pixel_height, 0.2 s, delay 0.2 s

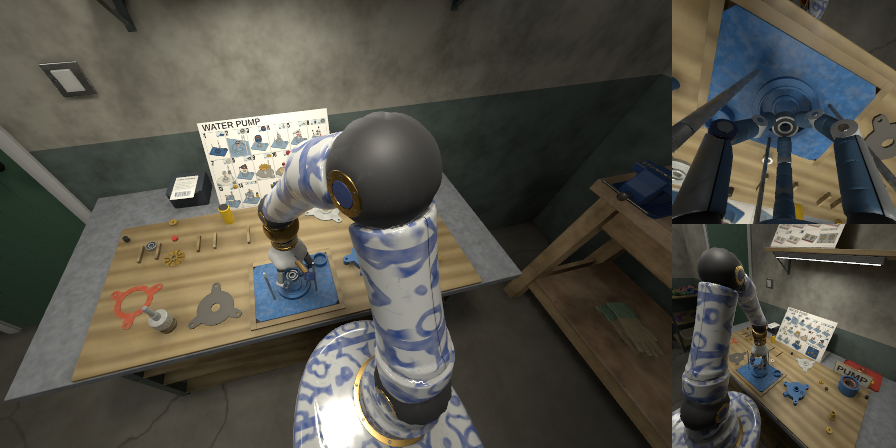R -116 629 352, -1 100 0, -99 -1 -17, 25, tips 0 -19 146, 19 11 146, -18 11 146. Base. Camera 704, 0 77 64, 100 0 0

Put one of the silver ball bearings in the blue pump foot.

R292274071501500501485t500515493i480488489m519489489 B500500500
